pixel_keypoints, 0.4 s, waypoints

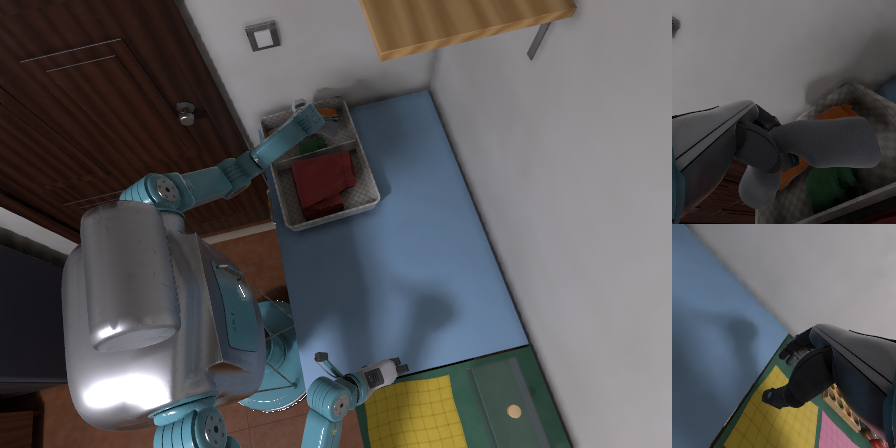R 112 359 982, 17 33 93, 93 -36 -5, 54, tips 15 12 125, 21 81 126, 4 81 125. L -100 -336 1334, 2 27 96, 40 88 -25, 16, tips 14 -30 125, 21 -61 126, 4 -61 125. Base. Camera 2044, -7 -37 -93

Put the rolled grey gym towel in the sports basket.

R541719500530726500560709499t500500500i500500500m500500500 L467331531472363529470356526t502496499i500502499m500502499 B500500500
